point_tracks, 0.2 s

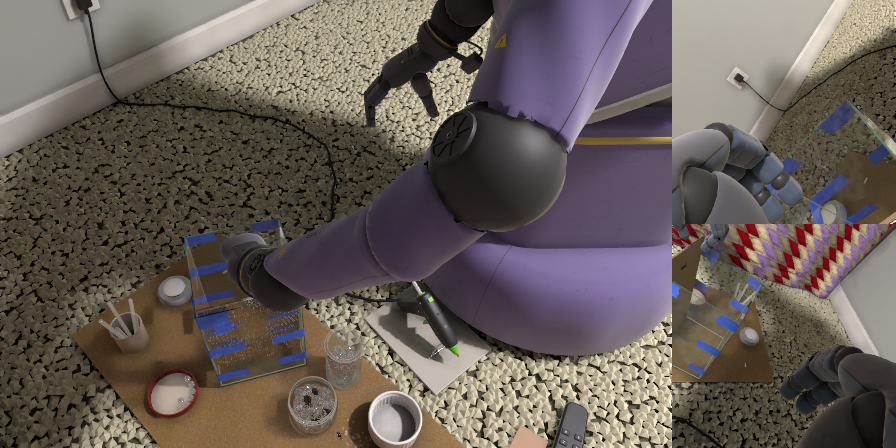R 108 -181 887, 9 65 76, -100 7 6, 83, tips 17 -11 104, 26 92 107, 7 92 107. L -127 76 781, -24 55 80, 41 80 -43, 24, tips 16 -21 106, 26 -60 107, 7 -60 107. Camera 942, 0 -65 -76
0: (401.0, 47.4, 0.796)
1: (432.4, 110.1, 0.884)
2: (369.6, 115.4, 0.890)
3: (0.017, -0.011, 0.104)
4: (0.026, 0.092, 0.107)
5: (0.007, 0.092, 0.107)
10: (257.4, 230.3, 0.685)
11: (252.2, 288.3, 0.772)
12: (241.8, 262.7, 0.791)
13: (0.016, -0.021, 0.106)
14: (0.026, -0.060, 0.107)
15: (0.007, -0.060, 0.107)

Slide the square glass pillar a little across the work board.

0: (400.7, 47.4, 0.796)
1: (432.2, 110.0, 0.884)
2: (369.4, 115.3, 0.890)
10: (264.6, 222.0, 0.692)
11: (261.0, 281.3, 0.778)
12: (245.5, 256.9, 0.795)
13: (0.016, -0.020, 0.106)
14: (0.026, -0.061, 0.107)
15: (0.007, -0.061, 0.107)
